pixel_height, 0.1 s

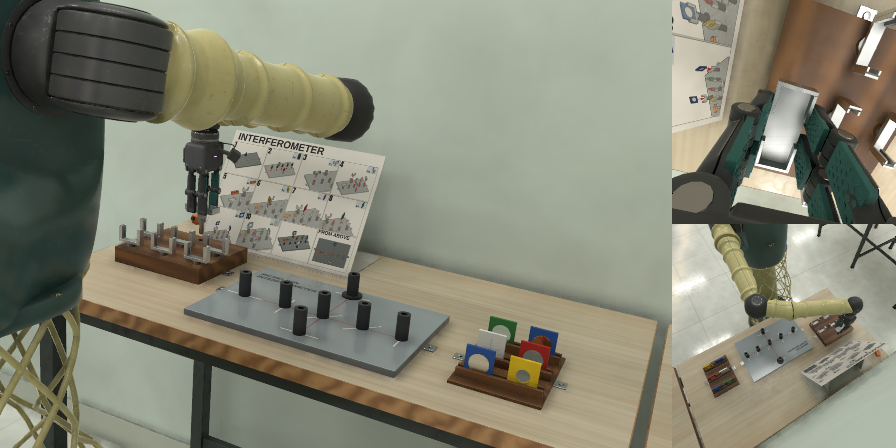R -270 476 1722, 0 100 1, -44 1 -90, 30. Base. Camera 590, 2 28 96, 100 -9 0

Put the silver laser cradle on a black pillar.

R205188155500500500471 B500500500
